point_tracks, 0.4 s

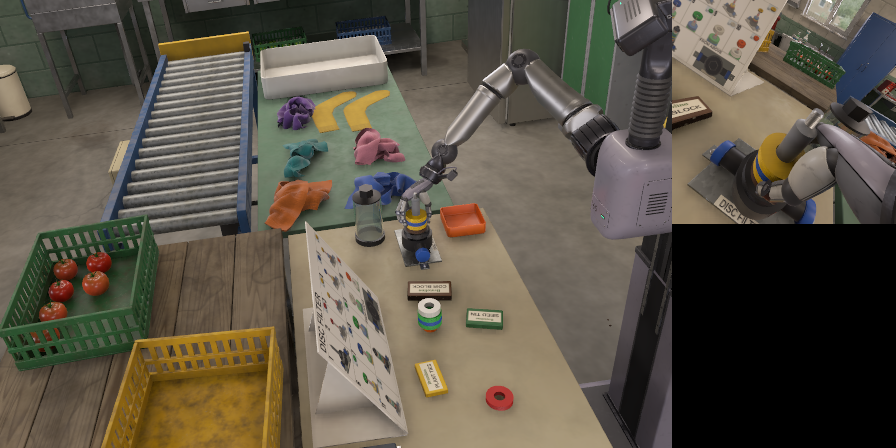R 219 -9 1768, 13 97 21, -99 14 -3, 48, tips 13 10 105, 20 70 105, 5 70 105, -8 34 51. Base. Camera 1093, -10 -82 -56
0: (410.9, 176.5, 1.743)
1: (427.7, 218.2, 1.769)
2: (403.2, 221.6, 1.767)
3: (0.013, 0.010, 0.105)
4: (0.020, 0.070, 0.105)
5: (0.005, 0.070, 0.105)
6: (-0.008, 0.034, 0.051)
base: (0.000, 0.000, 0.000)

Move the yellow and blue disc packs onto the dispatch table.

0: (410.7, 173.6, 1.738)
1: (425.0, 215.7, 1.764)
2: (405.7, 218.4, 1.762)
3: (0.013, 0.029, 0.102)
4: (0.020, 0.061, 0.104)
5: (0.005, 0.059, 0.103)
6: (-0.008, 0.035, 0.049)
